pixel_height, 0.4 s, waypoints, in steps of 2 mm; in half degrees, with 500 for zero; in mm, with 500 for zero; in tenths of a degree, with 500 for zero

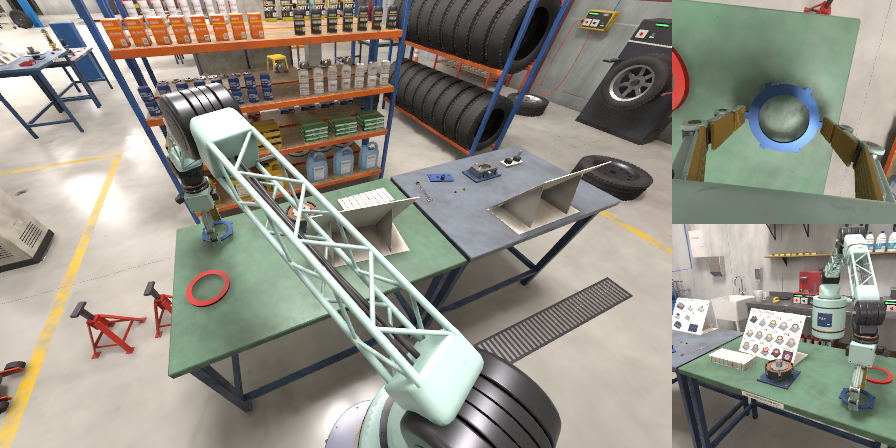R -530 810 777, -1 100 2, -32 -2 95, 144. Base. Camera 1712, 0 71 71, 100 0 0

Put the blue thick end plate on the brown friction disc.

R243212484498520500492 B500500500
